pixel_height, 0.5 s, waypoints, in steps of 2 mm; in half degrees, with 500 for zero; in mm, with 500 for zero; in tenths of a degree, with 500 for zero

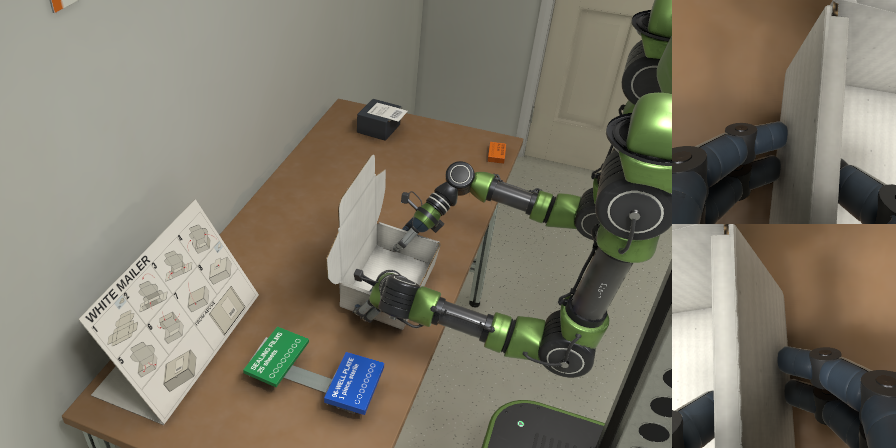R 167 1225 1408, -54 84 6, 37 17 91, 4, tips 0 -16 143, 12 4 143, -12 6 144. L 65 1228 1179, -42 84 34, 39 -17 91, 3, tips 0 14 144, 12 -5 144, -12 -7 144. Base. Camera 2063, 0 63 77, 100 0 0

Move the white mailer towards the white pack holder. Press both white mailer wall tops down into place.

R398247412511501504496t500509497i500499499m500490495 L362310412496499512497t500488495i500506497m500509496 B500500500
